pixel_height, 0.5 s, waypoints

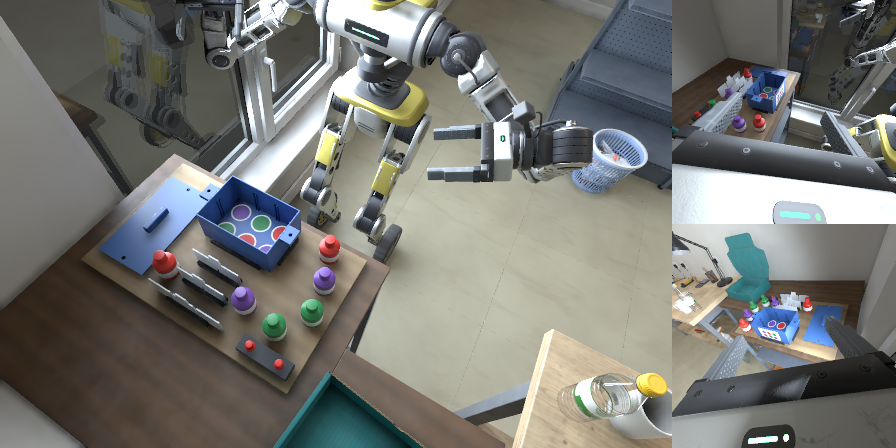R -244 504 790, 3 35 -94, -100 3 -2, 110. L 209 517 481, -93 32 20, 26 17 95, 110. Base. Camera 837, 4 85 53, 100 -5 0

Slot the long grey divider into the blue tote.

B500500524
